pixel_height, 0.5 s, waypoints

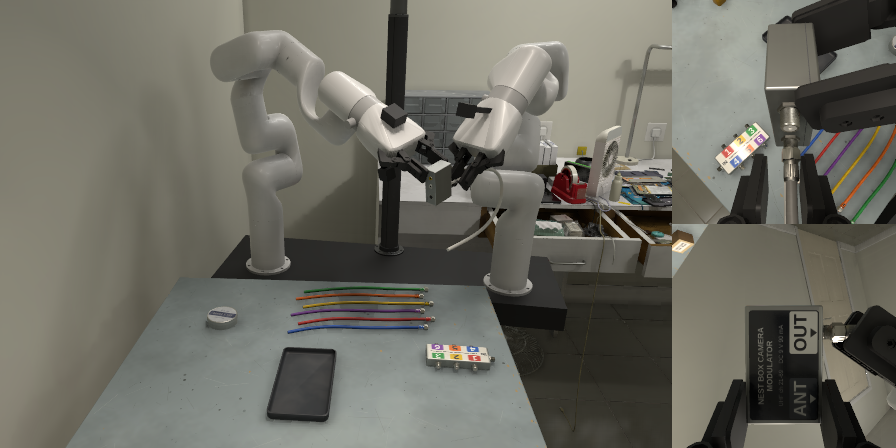R 167 295 998, 65 41 -64, 75 -21 62, 44. L 241 321 1020, -53 73 -42, -64 -3 77, 20. Camera 665, 0 38 92, 100 0 0

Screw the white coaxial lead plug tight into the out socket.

R426163371500500500490 L465179335599473580500
